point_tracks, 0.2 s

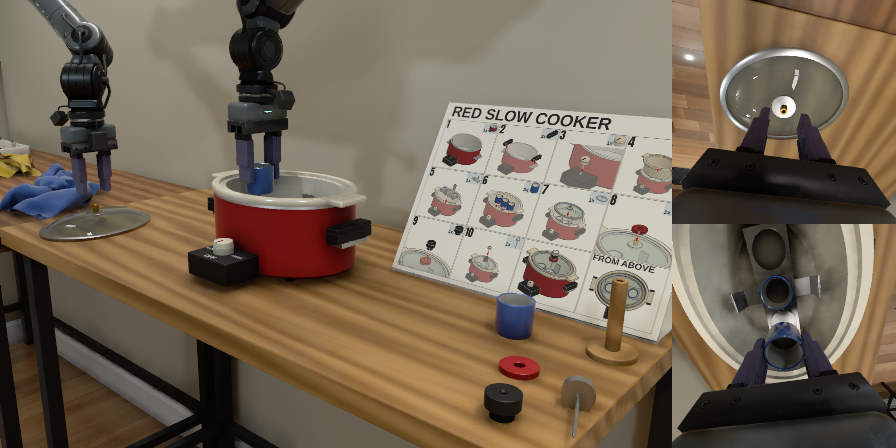R -132 -88 1164, 0 97 26, -68 19 -71, 48. L -488 -75 1356, 0 96 26, 68 -19 71, 40. Base. Camera 369, 0 -96 -26
0: (256.6, 102.1, 1.132)
1: (273.1, 169.7, 1.188)
2: (243.4, 175.1, 1.140)
10: (86.9, 125.8, 1.324)
11: (106.3, 183.3, 1.377)
12: (78.5, 187.9, 1.334)
base: (0.000, 0.000, 0.000)

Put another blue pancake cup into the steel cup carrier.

0: (256.6, 105.1, 1.134)
1: (272.4, 172.6, 1.188)
2: (244.3, 177.9, 1.143)
10: (86.9, 125.9, 1.324)
11: (106.3, 183.4, 1.377)
12: (78.5, 187.9, 1.334)
